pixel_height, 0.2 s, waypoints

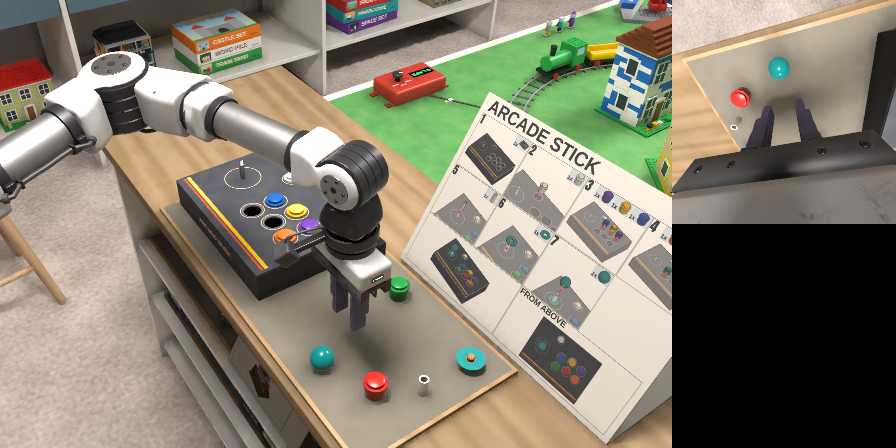R 17 679 633, -1 100 0, -56 0 83, 30. Camera 773, 0 64 77, 100 0 0

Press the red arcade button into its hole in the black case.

R365343079499500500500
